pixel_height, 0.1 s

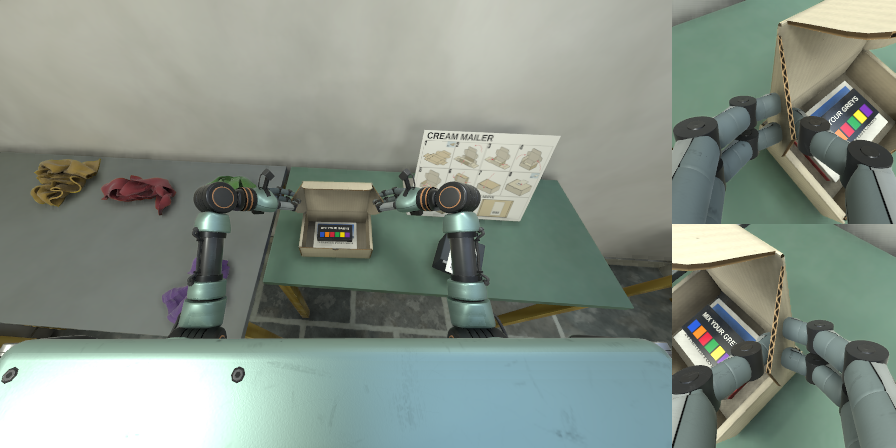R 133 544 423, -58 65 49, 70 10 70, 0, tips 0 -11 145, 12 6 147, -12 4 144. L -126 543 424, 61 63 48, 69 -13 -71, 0, tips 0 8 145, 12 -9 147, -12 -7 145. Base. Head 0 58. Camera 713, 0 85 53, 100 0 0

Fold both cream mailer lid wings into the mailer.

R374200169494522511500t500507497i500490496m500495498 L298200168493479490500t500489495i500510496m500507497 B500500500
